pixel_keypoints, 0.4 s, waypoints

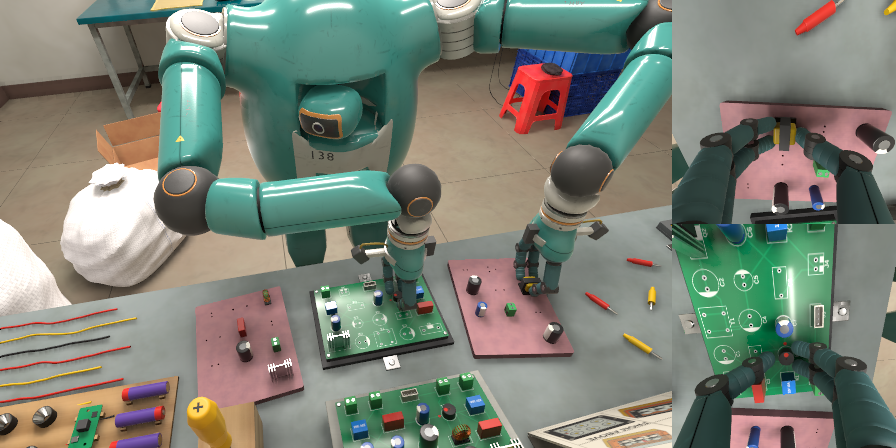R 110 123 692, 3 71 70, -16 -69 71, 18, tips 0 -19 145, 12 16 147, -12 16 146. L 347 101 701, 4 74 67, 0 67 -74, 18, tips 0 19 145, 12 -17 146, -12 -16 147. Base. Camera 594, -4 -74 -67

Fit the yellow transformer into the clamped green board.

R568532493565616491558586496t500501500i500501500m500501500 L715510500695591508690576492t500483493i500514495m500514494
